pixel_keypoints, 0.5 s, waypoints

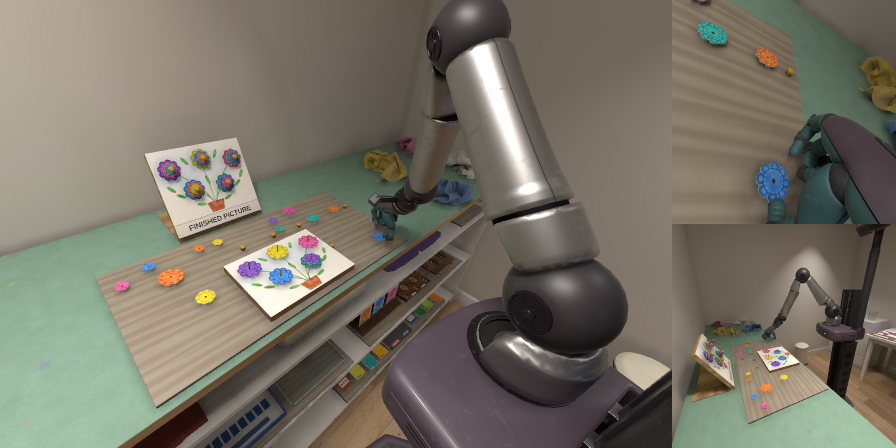R 133 26 907, -8 83 55, -31 -55 78, 30, tips 16 16 107, 16 78 107, 6 43 74, -10 40 66, -22 39 59. Base. Camera 542, 9 -83 -56

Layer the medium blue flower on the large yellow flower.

R549469513546529509537512515t499500500i500501501m500500500r500501500l500500500 B500500500
